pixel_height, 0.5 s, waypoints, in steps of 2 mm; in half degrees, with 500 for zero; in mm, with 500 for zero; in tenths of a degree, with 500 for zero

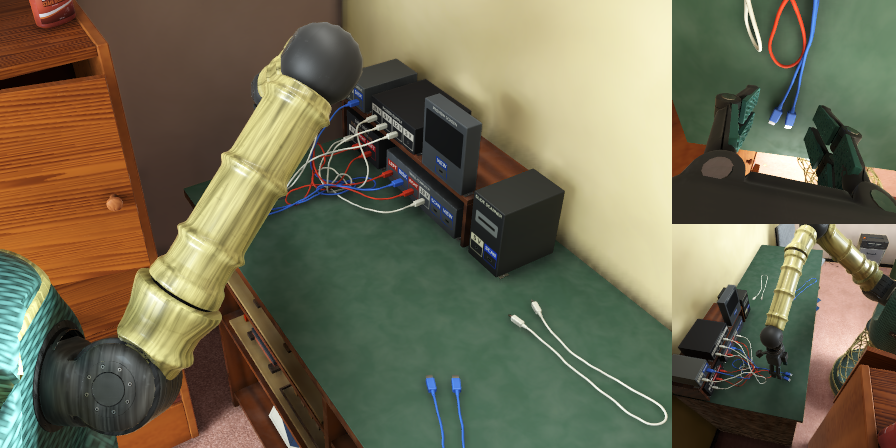R -177 967 1366, -11 99 -3, 36 1 -93, 66. Base. Camera 1862, -2 62 78, 100 3 0

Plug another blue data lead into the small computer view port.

R265191443500490500500 B500500500
